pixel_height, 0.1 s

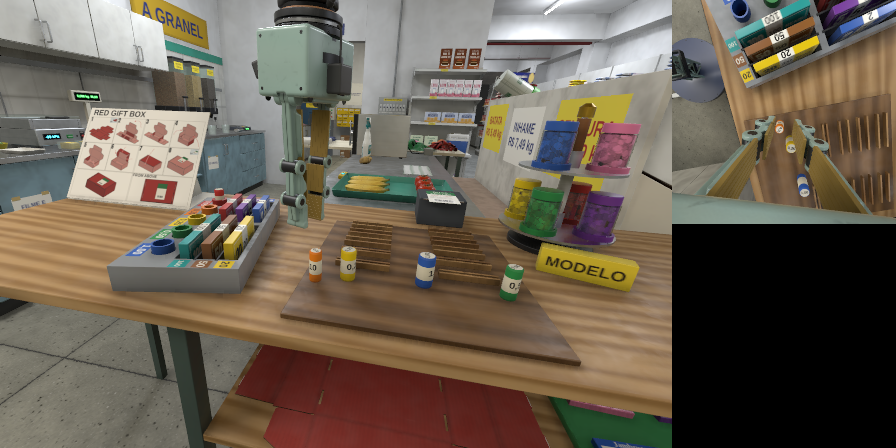R -42 145 465, -1 100 1, 50 -1 87, 35. Camera 275, 1 34 94, 100 -4 0

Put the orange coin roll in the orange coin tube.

R313224107498500499500
